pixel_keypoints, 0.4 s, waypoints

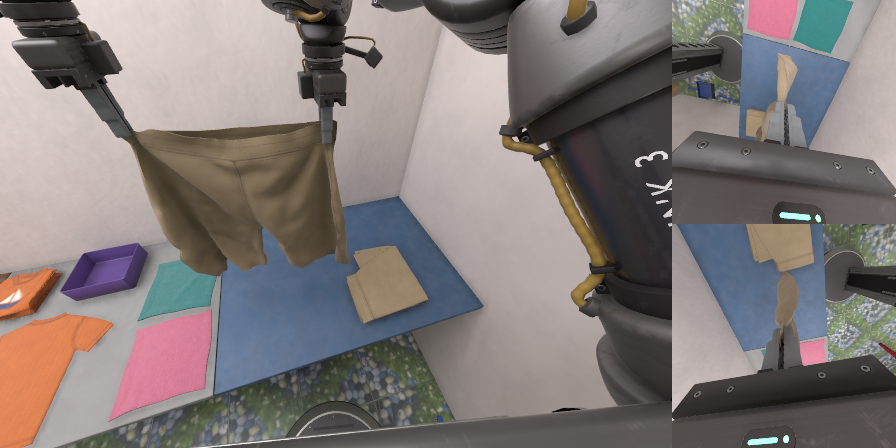R -21 -183 466, 0 70 72, 28 69 -67, 3. L -364 -163 379, 0 70 71, -28 -69 67, 3. Base. Camera 836, 0 -70 -72

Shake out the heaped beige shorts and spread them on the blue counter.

R486264497488365494490370502 L222218497286353493283359502 B500500500
